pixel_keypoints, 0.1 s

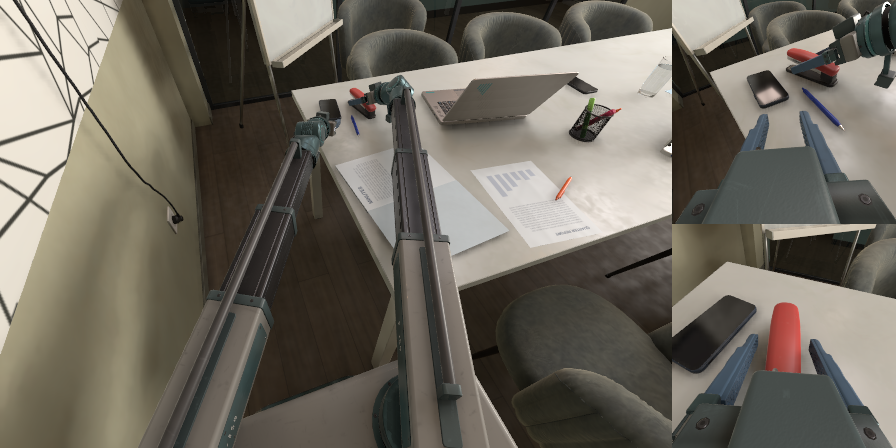R 90 -465 1142, -45 -22 86, 85 -40 34, 67. L -18 -336 995, 21 -44 88, 97 18 -14, 40. Camera 1365, 0 -64 -77

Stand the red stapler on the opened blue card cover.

R541308500518317506528312494 L485354500503348500485344500
